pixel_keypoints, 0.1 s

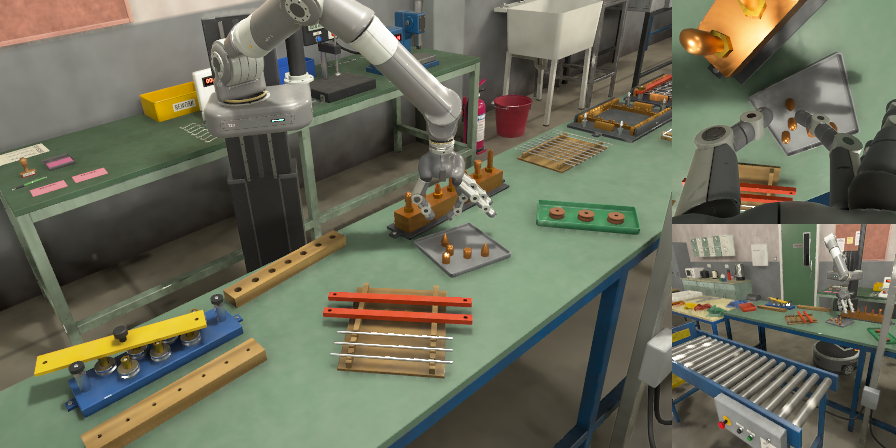R 271 -30 1419, 8 86 51, 99 -2 -12, 28, tips 0 -27 176, 30 125 157, 0 25 178, -30 125 157. Base. Camera 801, -9 -86 -50

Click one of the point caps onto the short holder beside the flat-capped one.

R607432498596494498618493497t500500500i500499501m500499500r500500500 B500500500
